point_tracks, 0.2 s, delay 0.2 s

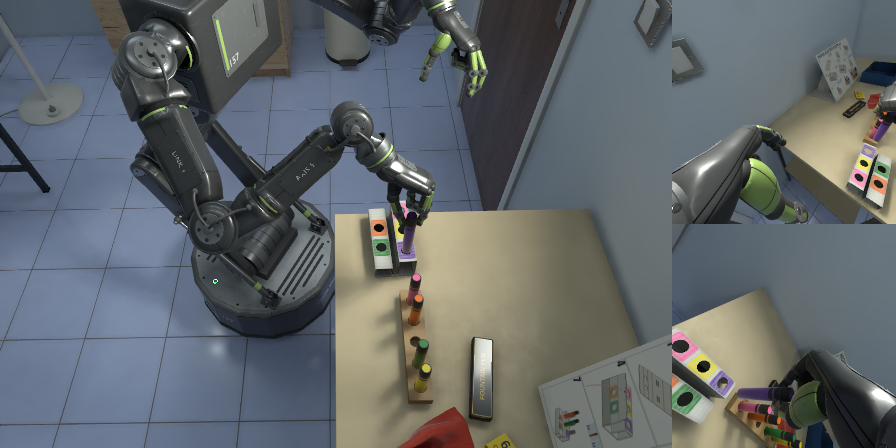R 139 -8 944, 5 88 48, 100 -6 1, 6, tips 15 33 124, 15 62 125, 7 45 62, -10 43 56, -22 42 51. L 231 -293 1052, -18 84 52, -88 -37 30, 88, tips 15 5 124, 24 -98 125, 6 -98 125, -9 -40 66, -21 -39 60. Base. Camera 967, -3 -58 -81
0: (411.3, 158.3, 0.886)
1: (403.0, 219.1, 0.944)
2: (416.8, 218.3, 0.944)
3: (0.015, 0.033, 0.124)
4: (0.015, 0.062, 0.125)
5: (0.007, 0.045, 0.062)
6: (-0.010, 0.043, 0.056)
7: (-0.022, 0.042, 0.051)
10: (464.7, 21.4, 0.990)
11: (422.4, 74.3, 1.068)
12: (471.6, 89.4, 1.036)
13: (0.015, 0.005, 0.124)
14: (0.024, -0.098, 0.125)
15: (0.006, -0.098, 0.125)
16: (-0.009, -0.040, 0.066)
17: (-0.021, -0.039, 0.060)
base: (0.000, 0.000, 0.000)

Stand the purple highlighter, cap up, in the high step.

0: (407.3, 160.2, 0.923)
1: (401.6, 218.4, 0.981)
2: (411.9, 217.6, 0.982)
3: (0.016, 0.046, 0.120)
4: (0.017, 0.050, 0.121)
6: (-0.010, 0.044, 0.055)
10: (464.6, 21.4, 0.989)
11: (422.3, 74.3, 1.068)
12: (471.6, 89.4, 1.036)
13: (0.015, 0.004, 0.124)
15: (0.006, -0.099, 0.125)
